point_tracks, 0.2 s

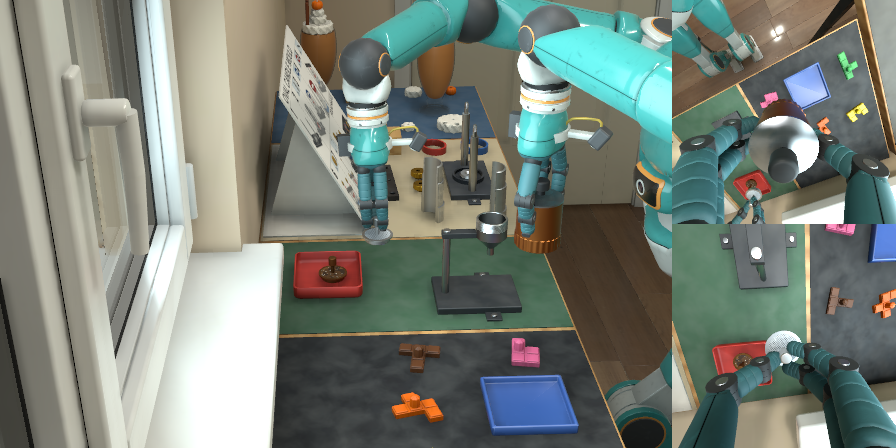R 58 -9 1506, 7 93 36, -1 36 -93, 2, tips 0 -11 145, 12 11 147, -12 5 145. L 257 -13 1290, 2 89 46, -47 42 -78, 48, tips 0 33 145, 12 -34 146, -12 -31 146. Base. Camera 836, -2 -89 -46
0: (368.5, 140.1, 1.463)
1: (373.4, 214.5, 1.516)
2: (373.8, 219.8, 1.496)
3: (0.000, -0.011, 0.145)
4: (0.012, 0.011, 0.147)
5: (-0.012, 0.005, 0.145)
10: (542.1, 125.3, 1.235)
11: (526.9, 223.7, 1.263)
12: (543.8, 202.0, 1.317)
13: (0.000, 0.033, 0.145)
14: (0.012, -0.034, 0.146)
15: (-0.012, -0.031, 0.146)
base: (0.000, 0.000, 0.000)

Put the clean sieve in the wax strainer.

0: (388.8, 119.9, 1.451)
1: (393.8, 195.7, 1.504)
2: (396.2, 200.1, 1.485)
3: (0.000, -0.006, 0.143)
4: (0.012, 0.004, 0.144)
5: (-0.012, 0.006, 0.145)
10: (542.1, 125.0, 1.235)
11: (528.9, 221.0, 1.269)
12: (542.1, 204.0, 1.311)
13: (0.000, 0.006, 0.137)
14: (0.012, -0.010, 0.140)
15: (-0.012, -0.011, 0.141)
